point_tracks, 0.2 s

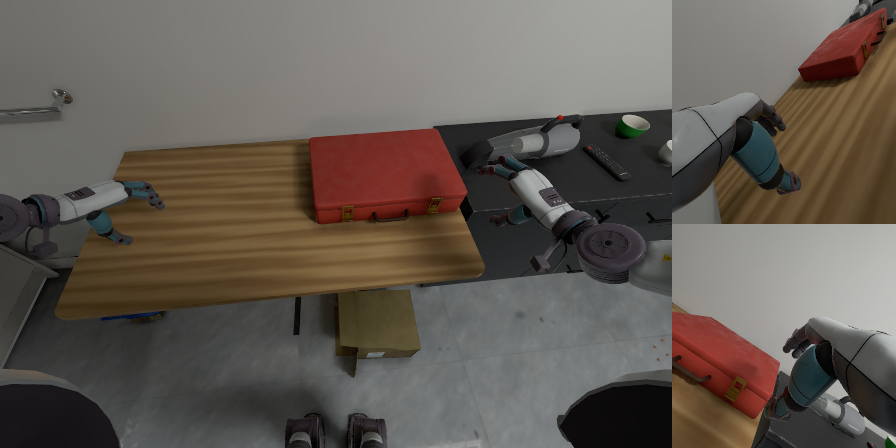R 371 -69 677, -17 -5 98, -22 -97 -9, 99, tips 21 -2 153, 30 117 155, 6 117 155. L -479 -9 698, 10 40 91, -47 82 -31, 87, tips 21 -4 153, 30 -111 155, 6 -111 155. Base. Head 0 56. Camera 728, 0 -56 -83
0: (534.0, 191.3, 0.559)
1: (494.8, 218.4, 0.682)
2: (486.3, 169.5, 0.672)
3: (0.021, -0.002, 0.153)
4: (0.030, 0.117, 0.155)
5: (0.006, 0.117, 0.155)
10: (97.9, 195.6, 0.589)
11: (124.7, 237.8, 0.681)
12: (154.5, 202.1, 0.714)
13: (0.021, -0.004, 0.153)
14: (0.030, -0.111, 0.155)
15: (0.006, -0.111, 0.155)
base: (0.000, 0.000, 0.000)
head: (0.001, 0.980)

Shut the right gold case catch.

done
